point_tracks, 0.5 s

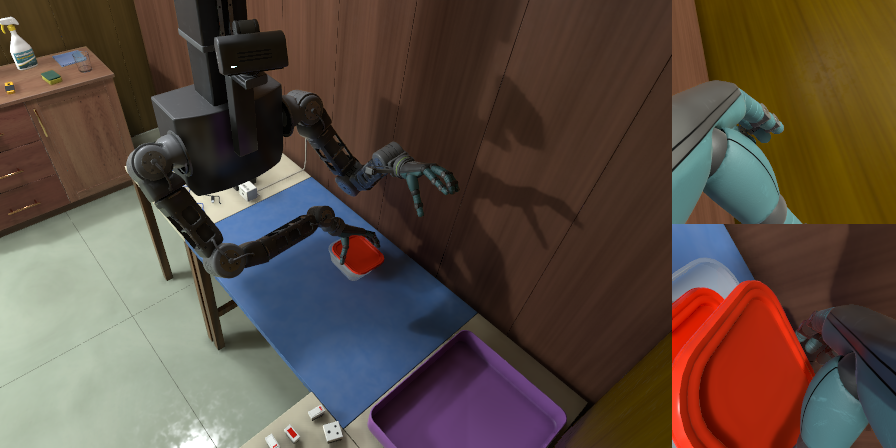R 81 107 1625, 29 90 31, 79 -42 46, 96, tips 15 -27 114, 22 122 114, 4 121 116, -13 116 116. L 242 -56 1147, 32 89 -32, -40 44 81, 96, tips 15 12 123, 21 -106 124, 4 -106 125, -13 -107 122. Base. Camera 1312, 6 -71 -70
0: (348.3, 222.5, 1.588)
1: (345.3, 260.7, 1.599)
2: (370.5, 246.1, 1.652)
3: (0.015, -0.027, 0.114)
4: (0.022, 0.122, 0.114)
5: (0.004, 0.121, 0.116)
6: (-0.013, 0.116, 0.116)
10: (414.2, 159.6, 1.186)
11: (419.5, 211.2, 1.194)
12: (446.2, 188.9, 1.100)
13: (0.015, 0.012, 0.123)
14: (0.021, -0.106, 0.124)
15: (0.004, -0.106, 0.125)
16: (-0.013, -0.107, 0.122)
base: (0.000, 0.000, 0.000)

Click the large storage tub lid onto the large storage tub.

0: (347.5, 221.1, 1.600)
1: (344.2, 259.1, 1.612)
2: (369.4, 244.7, 1.664)
3: (0.015, -0.026, 0.115)
4: (0.021, 0.118, 0.116)
10: (414.2, 159.7, 1.186)
11: (419.6, 211.3, 1.194)
12: (446.3, 189.0, 1.100)
